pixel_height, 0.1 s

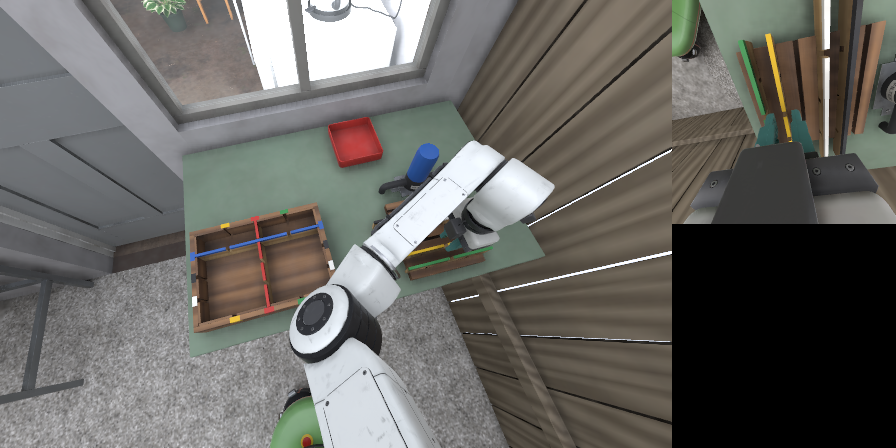R 269 553 188, 0 100 0, -25 0 97, 22. Base. Head 27 67. Camera 644, 0 92 38, 100 0 0

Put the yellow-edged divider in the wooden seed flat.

R451240088500500499500 B500500500 E499500
